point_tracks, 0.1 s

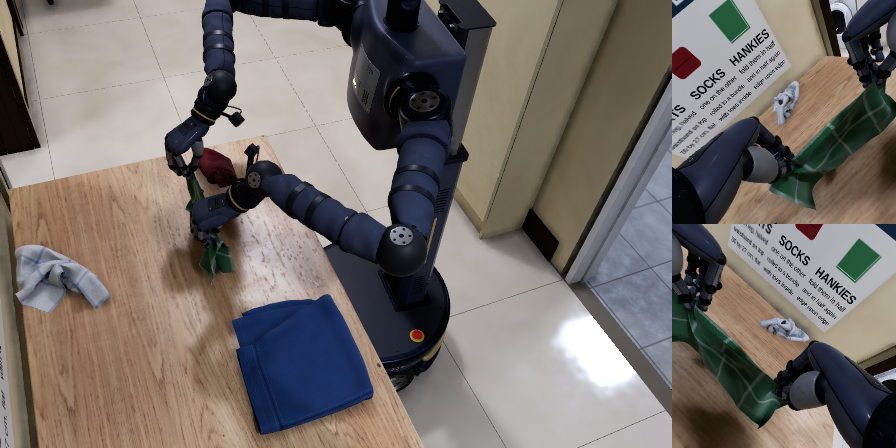R -349 -118 1537, -8 75 65, -79 35 -50, 0, tips 13 40 124, 22 48 125, 3 48 125, -12 47 122, -28 49 109. L -275 18 1419, -16 61 78, 98 0 20, 0, tips 14 -38 125, 22 -51 126, 5 -50 126, -13 -47 122, -27 -49 109. Base. Camera 2046, 6 -67 -74
0: (183.1, 129.8, 1.459)
1: (190.6, 171.7, 1.542)
2: (182.9, 174.4, 1.532)
3: (0.013, 0.040, 0.124)
4: (0.022, 0.048, 0.125)
5: (0.003, 0.048, 0.125)
6: (-0.012, 0.047, 0.122)
7: (-0.028, 0.049, 0.109)
10: (209.0, 195.9, 1.326)
11: (213.1, 231.2, 1.421)
12: (203.7, 231.3, 1.417)
13: (0.014, -0.038, 0.125)
14: (0.022, -0.051, 0.126)
15: (0.005, -0.050, 0.126)
16: (-0.013, -0.047, 0.122)
17: (-0.027, -0.049, 0.109)
base: (0.000, 0.000, 0.000)

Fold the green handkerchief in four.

0: (185.1, 136.4, 1.475)
1: (192.0, 177.5, 1.557)
2: (184.4, 180.2, 1.547)
3: (0.020, 0.071, 0.108)
4: (0.018, 0.030, 0.116)
5: (0.005, 0.040, 0.121)
6: (-0.012, 0.048, 0.121)
7: (-0.028, 0.050, 0.109)
10: (210.9, 202.8, 1.341)
11: (214.3, 237.2, 1.436)
12: (205.1, 237.2, 1.432)
13: (0.020, -0.075, 0.107)
14: (0.019, -0.031, 0.116)
15: (0.005, -0.041, 0.121)
16: (-0.013, -0.048, 0.122)
17: (-0.027, -0.050, 0.109)
